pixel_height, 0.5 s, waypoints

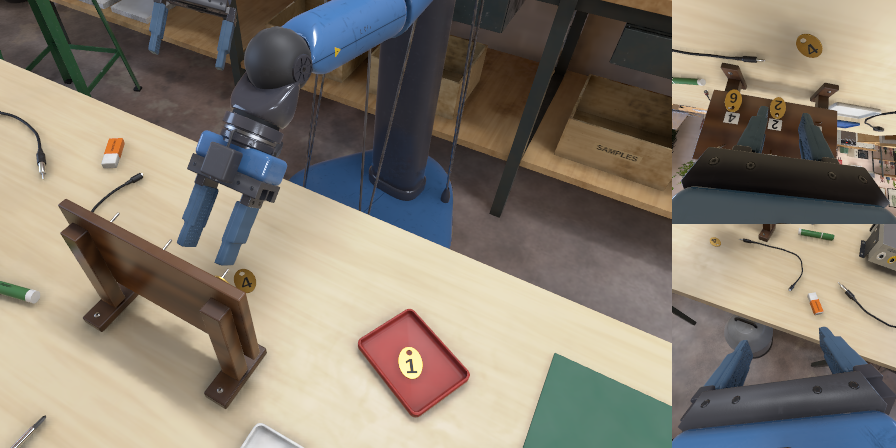R -238 463 757, -22 71 -67, -97 -24 7, 94. L -148 477 376, -37 66 -65, 87 0 -50, 44. Base. Camera 574, 0 76 65, 100 0 0

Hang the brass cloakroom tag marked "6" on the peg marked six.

R187053111 L155239062500500500500 B500500500
